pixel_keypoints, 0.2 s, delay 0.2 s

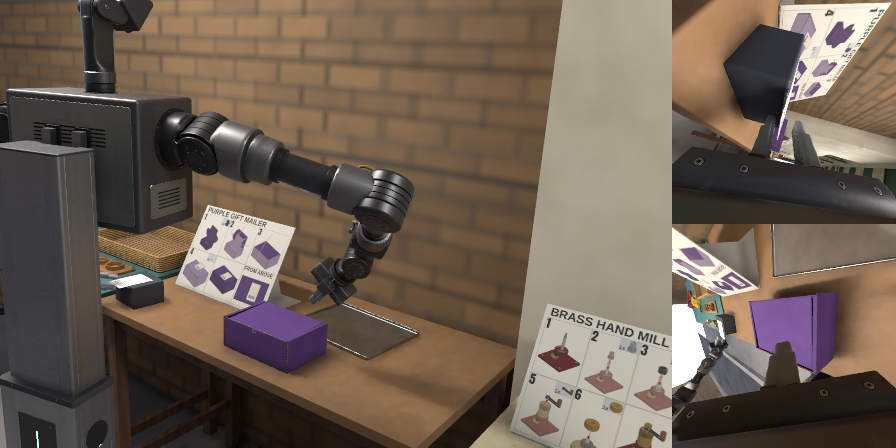R -55 194 1615, -52 53 66, 63 77 -12, 0. L -699 183 1951, 97 13 22, 18 -96 -22, 24. Base. Camera 787, 5 -97 -25

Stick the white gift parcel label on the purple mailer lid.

R502577500475603500481616499 L238579500278580502278590499 B500500500
